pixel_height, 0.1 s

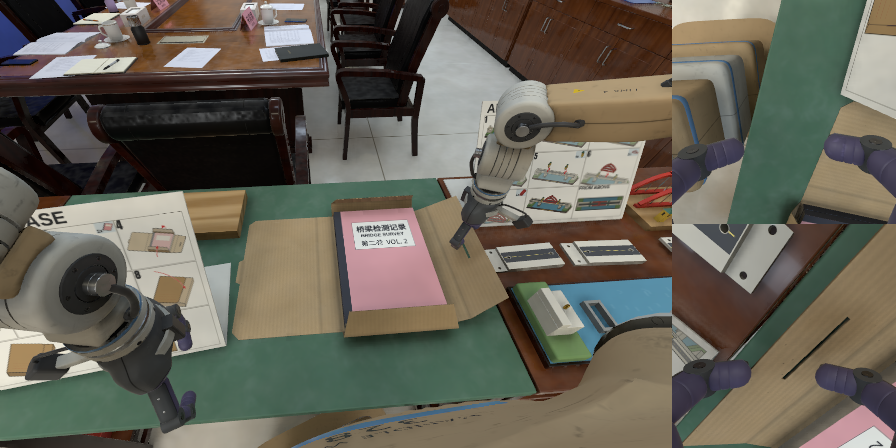R 297 502 404, 12 99 11, -73 17 -66, 41, tips 0 -29 130, 0 28 130. L -191 403 98, 2 100 0, -38 1 92, 52, tips 0 34 133, 0 -34 133. Base. Head -23 49. Camera 562, 0 75 66, 100 0 0

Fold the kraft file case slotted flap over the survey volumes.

R459229080508507491496t500504499i500500500 L188370159500500500501t500500500i500500500 B500500500
